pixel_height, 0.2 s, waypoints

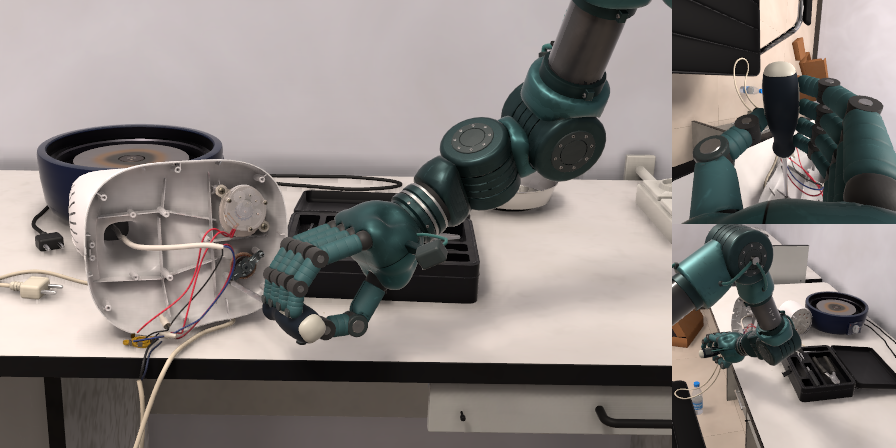R -30 424 957, -75 50 -42, -52 -85 -8, 24, tips 0 -24 145, 35 18 146, 12 19 146, -12 18 146, -35 16 146. Camera 510, 1 33 94, 100 -2 0

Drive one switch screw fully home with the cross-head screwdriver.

R295308088508497483485t500528489i500488496m500486495r500490496l500491497
